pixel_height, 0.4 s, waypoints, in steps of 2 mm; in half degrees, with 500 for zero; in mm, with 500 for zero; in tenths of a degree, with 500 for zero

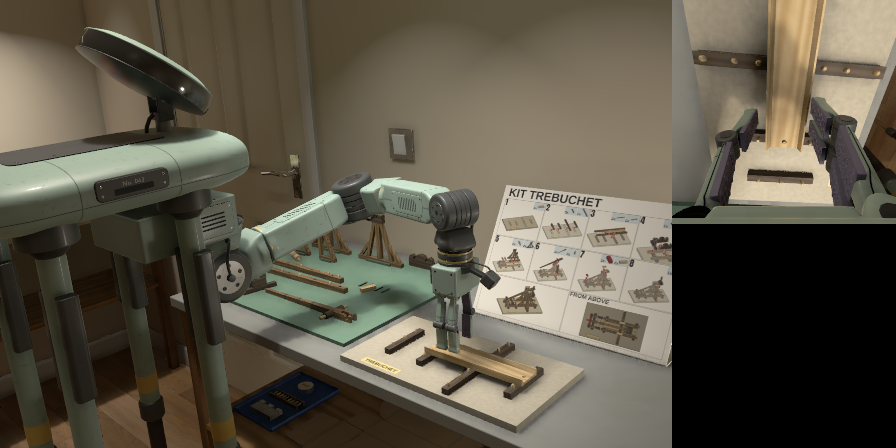R 183 566 1140, 0 100 -1, -66 -1 -75, 56. Base. Camera 1454, -2 28 96, 100 8 0

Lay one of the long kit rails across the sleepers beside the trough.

R429312450501447500472 B500500500
